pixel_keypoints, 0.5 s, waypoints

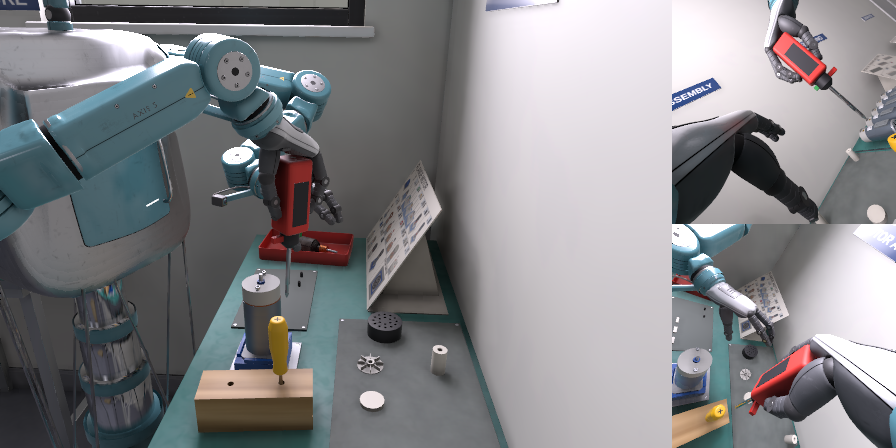R -62 -26 684, -1 92 38, 74 -25 62, 36, tips 15 20 124, 24 70 125, 7 71 125. L -40 14 856, 51 85 -11, -59 44 67, 96, tips 15 12 123, 24 -106 124, 7 -106 126. Base. Camera 619, 1 -93 -38

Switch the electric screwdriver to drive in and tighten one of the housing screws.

R423338600416455611442451575t503532490i499488497m499486495 L505456534493545570543545594t500500500i500500500m500500500 B500500500
